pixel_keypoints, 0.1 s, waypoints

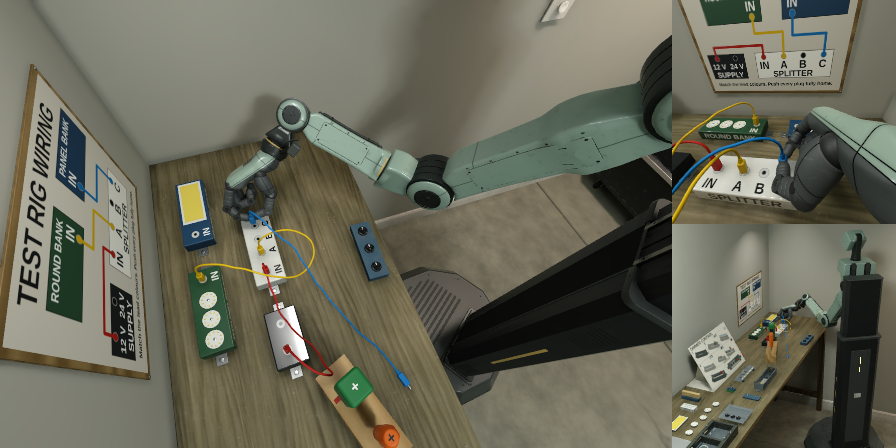R -201 -9 769, 4 92 39, -98 11 -15, 0, tips 23 42 129, 24 69 131, 8 54 75, -13 52 67. Base. Camera 738, 5 -49 -87

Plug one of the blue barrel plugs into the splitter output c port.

R408423513419495511413496512t501507497i501493496m500500500r500500500 B500500500
